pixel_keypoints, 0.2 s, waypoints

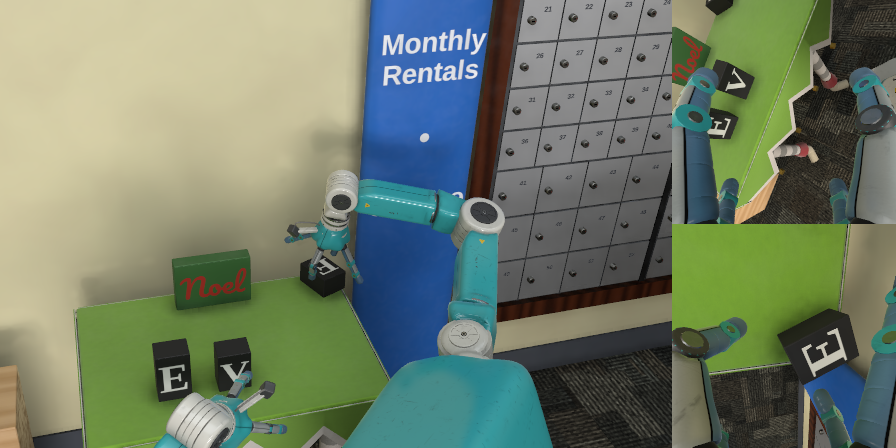R -28 88 1875, -19 73 66, 49 -51 71, 82, tips 0 -48 123, 96 0 109, 0 48 123, -93 0 112. L -159 320 1367, 14 20 97, 97 15 -17, 126, tips 0 73 123, 73 0 123, 0 -73 123, -73 0 123. Camera 1769, 4 -85 -53

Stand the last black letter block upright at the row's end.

R505494517477566518511537515t500500500i500500500m500500500r497500497 L382795500
